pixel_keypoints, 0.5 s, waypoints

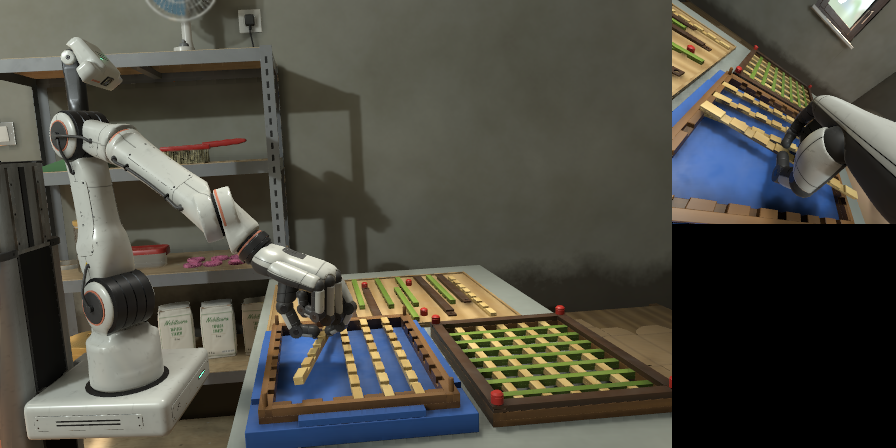R -22 206 960, 20 97 10, 97 -18 -18, 0, tips 25 51 155, 26 80 157, 9 64 89, -15 61 80, -31 60 72. Base. Camera 1171, -6 -99 -14

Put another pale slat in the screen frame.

R475576495483673498494670502t501507497i502493496m500500500r500500500l501500500 B500500500
